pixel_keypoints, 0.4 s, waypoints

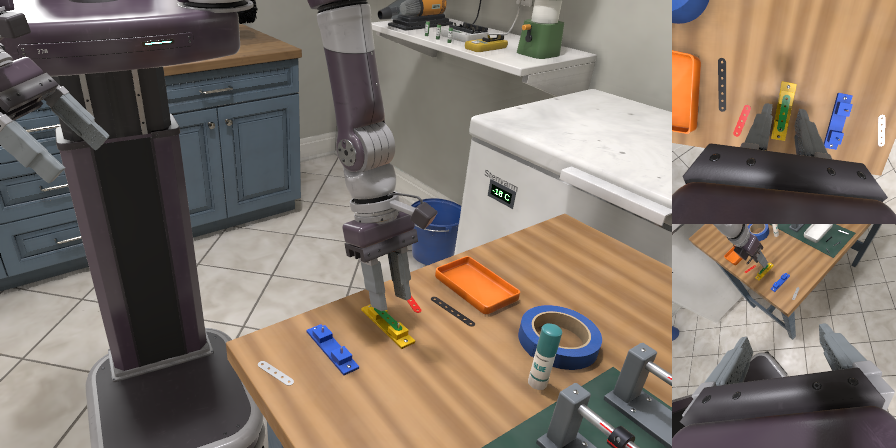R -329 -91 697, 66 70 28, -15 49 -86, 94. L 80 106 821, 18 95 27, -84 29 -46, 34. Camera 565, 2 -86 -51

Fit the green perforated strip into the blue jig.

R159282500262368500211420500 L540493507537617504566599504
